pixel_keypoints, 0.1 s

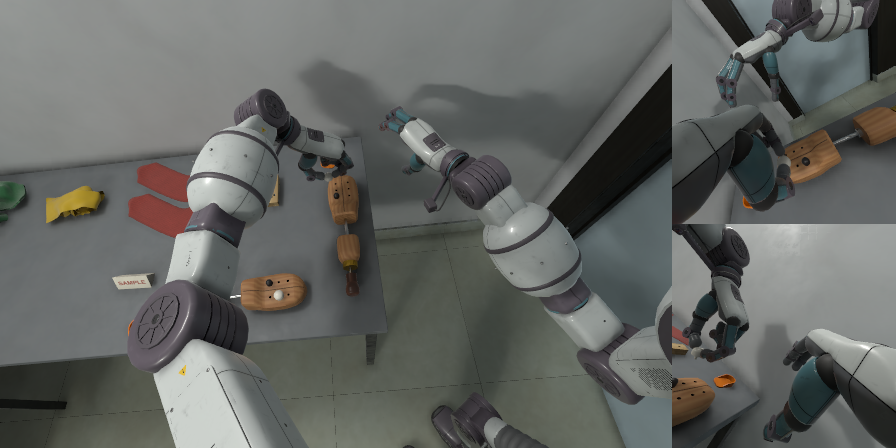R 152 -191 853, -27 -9 96, -46 -86 -21, 100, tips 21 -3 153, 30 118 155, 6 118 154. L -18 -124 889, 8 48 88, -98 22 -2, 7, tips 24 -38 134, 26 -75 136, 9 -56 79. Base. Camera 813, -8 -48 -87

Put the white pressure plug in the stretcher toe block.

R584374500t500500500i500500500m500499501 L504388518504433517511432515t501493497i502507497m500500500 B500500500
